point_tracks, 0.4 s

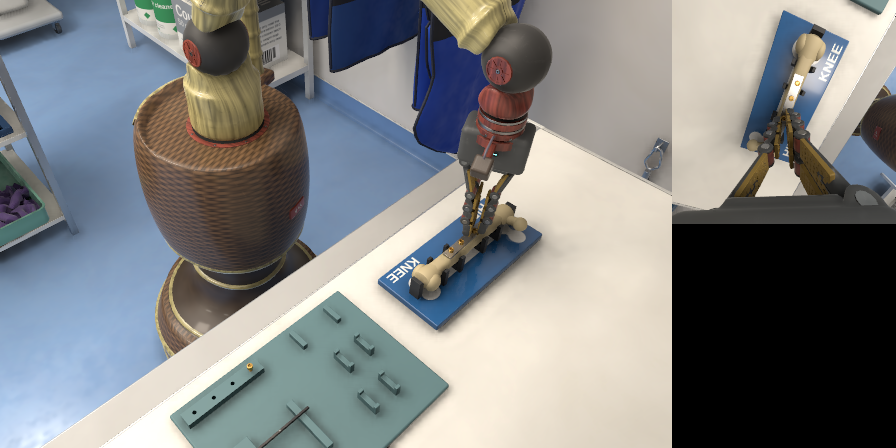R 218 -6 919, 0 70 71, -92 -28 28, 6. Base. Camera 730, 0 -70 -72
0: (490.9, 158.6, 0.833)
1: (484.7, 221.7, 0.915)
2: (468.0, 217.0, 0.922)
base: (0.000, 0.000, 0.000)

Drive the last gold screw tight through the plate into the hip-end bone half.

0: (488.3, 158.3, 0.833)
1: (480.1, 218.3, 0.920)
2: (467.6, 219.5, 0.918)
